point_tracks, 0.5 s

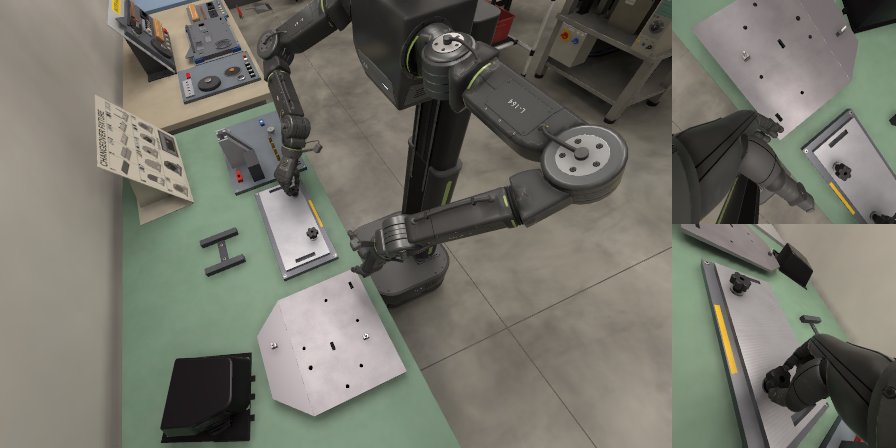R -140 -113 1031, 11 56 82, -52 74 -43, 12, tips 13 23 104, 12 57 105, 6 37 56, -8 34 50, -17 33 45. L 43 70 777, -48 -26 84, -13 -92 -37, 81, tips 13 11 103, 17 -89 104, 3 -90 105, -11 -90 102, -24 -88 86. Base. Camera 1701, -11 -57 -82
0: (283.6, 162.6, 0.933)
1: (295.3, 185.5, 1.038)
2: (289.8, 192.1, 1.024)
3: (0.013, 0.023, 0.104)
4: (0.012, 0.057, 0.105)
5: (0.006, 0.037, 0.056)
6: (-0.008, 0.034, 0.050)
7: (-0.017, 0.033, 0.045)
10: (381.3, 269.9, 0.677)
11: (349.8, 232.7, 0.759)
12: (354.4, 268.7, 0.796)
13: (0.013, 0.011, 0.103)
14: (0.017, -0.089, 0.104)
15: (0.003, -0.090, 0.105)
16: (-0.011, -0.090, 0.102)
17: (-0.024, -0.088, 0.086)
base: (0.000, 0.000, 0.000)

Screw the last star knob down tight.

0: (283.5, 162.1, 0.933)
1: (294.2, 186.6, 1.035)
2: (290.2, 190.5, 1.027)
3: (0.017, 0.058, 0.086)
4: (0.019, 0.023, 0.088)
5: (0.006, 0.038, 0.052)
6: (-0.009, 0.034, 0.047)
7: (-0.017, 0.034, 0.044)
10: (381.2, 270.1, 0.677)
11: (349.7, 232.8, 0.759)
12: (354.3, 268.8, 0.796)
13: (0.013, 0.010, 0.103)
15: (0.004, -0.089, 0.105)
16: (-0.010, -0.089, 0.103)
